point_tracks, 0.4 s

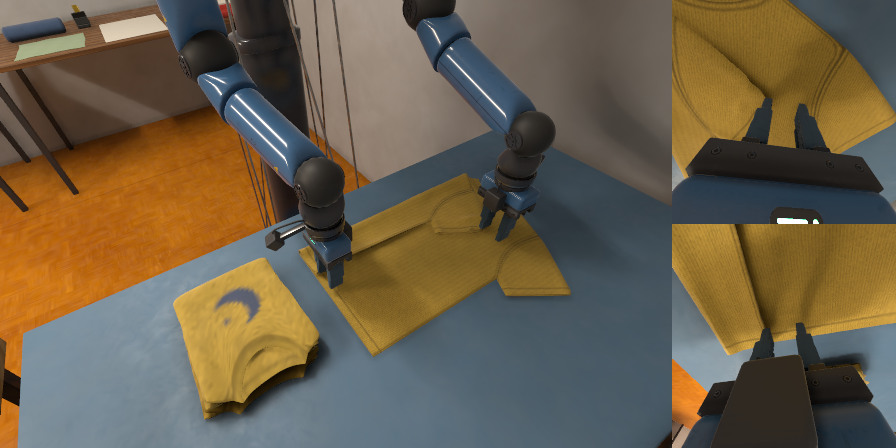R -12 95 693, 6 71 70, 51 58 -63, 34. L 334 9 753, 5 71 70, 51 59 -63, 34. Base. Camera 1362, -5 -71 -70
0: (324.0, 229.1, 0.608)
1: (322.0, 263.0, 0.710)
2: (336.0, 281.6, 0.676)
10: (510.1, 182.2, 0.668)
11: (503.6, 234.8, 0.736)
12: (483.5, 219.7, 0.769)
base: (0.000, 0.000, 0.000)

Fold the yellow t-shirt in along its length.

0: (329.9, 235.0, 0.594)
1: (327.0, 268.8, 0.696)
2: (341.5, 288.1, 0.662)
10: (518.6, 185.7, 0.655)
11: (511.2, 238.9, 0.723)
12: (490.5, 223.4, 0.756)
